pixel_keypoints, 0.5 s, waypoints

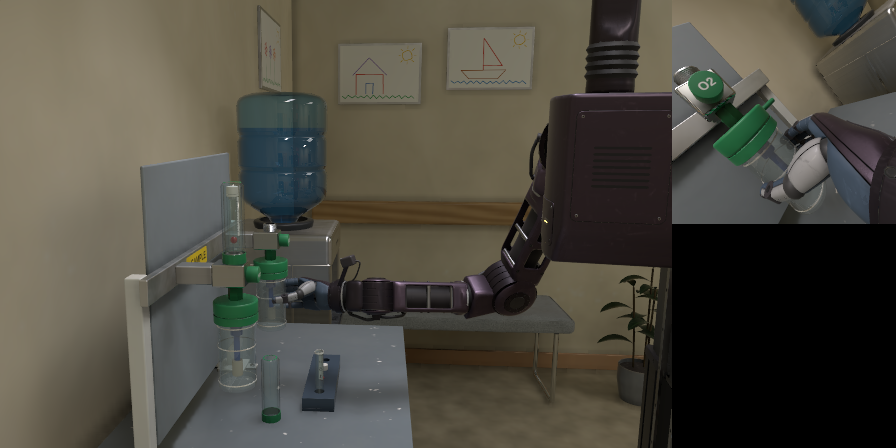R -123 137 1117, -93 16 -32, -34 -16 93, 55, tips 12 5 104, 18 71 105, 4 72 105, -11 74 103, -23 71 92. Base. Camera 519, 0 -99 -16

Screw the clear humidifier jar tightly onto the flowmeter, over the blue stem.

R490583514441609510430598493t501512499i500492500m500495500r500490500l500495500 B500500500
